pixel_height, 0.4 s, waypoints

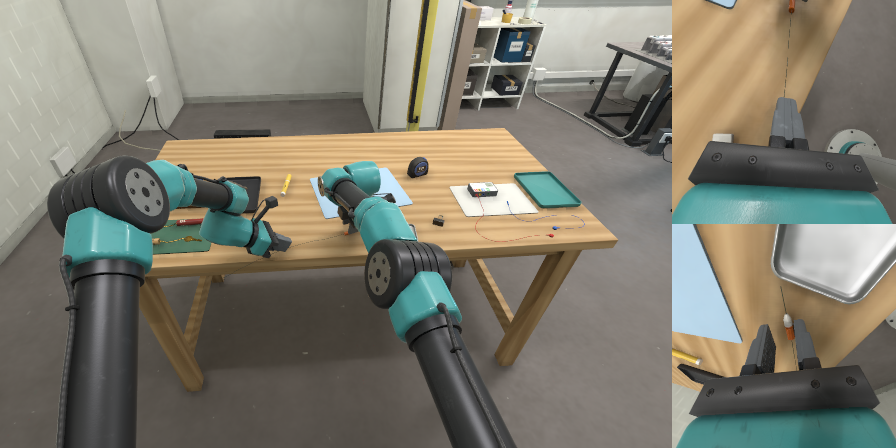R 47 676 809, -10 97 21, 41 24 -88, 26. L -141 673 721, 72 61 33, 41 0 -91, 0. Camera 711, 0 64 77, 100 0 0

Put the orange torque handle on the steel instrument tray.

R352226026502500501500 L283243039
